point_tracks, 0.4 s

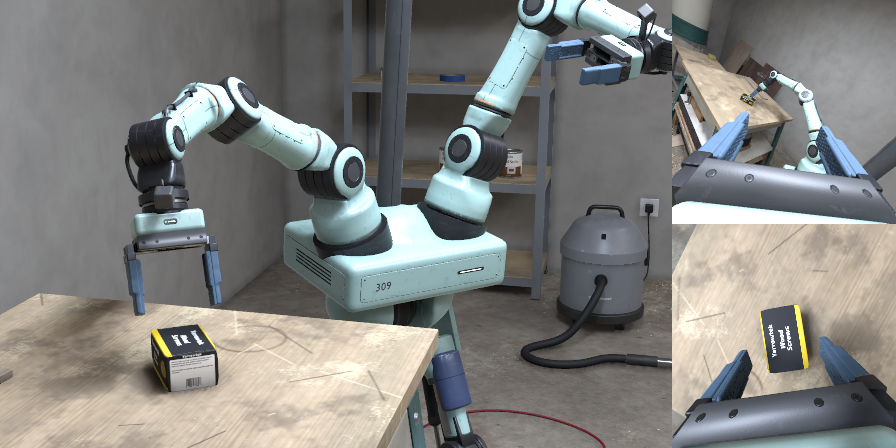R -217 106 1355, 15 98 -12, -93 10 -36, 94. L 407 -278 1722, -91 18 -38, -41 -52 75, 94. Camera 535, -1 -97 -25
0: (165.0, 214.8, 1.370)
1: (217.0, 295.3, 1.376)
2: (134.9, 305.9, 1.335)
10: (623.4, 55.5, 1.768)
11: (549.6, 50.5, 1.765)
12: (588.4, 76.4, 1.679)

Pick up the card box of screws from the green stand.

0: (165.8, 223.4, 1.374)
1: (217.5, 303.6, 1.380)
2: (135.8, 314.5, 1.339)
10: (623.5, 55.5, 1.768)
11: (549.7, 50.5, 1.765)
12: (588.4, 76.4, 1.679)
